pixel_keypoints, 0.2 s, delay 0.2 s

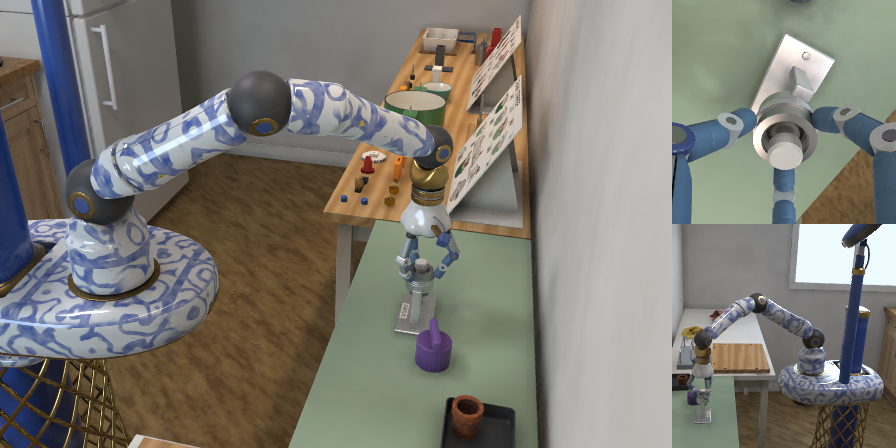R 164 85 1263, -1 87 49, -96 -15 25, 48, tips 0 -32 146, 29 16 146, -27 16 147. Camera 808, 2 -87 -49

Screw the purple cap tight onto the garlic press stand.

R588480499605568497563557500t500492500i506504500m493504500
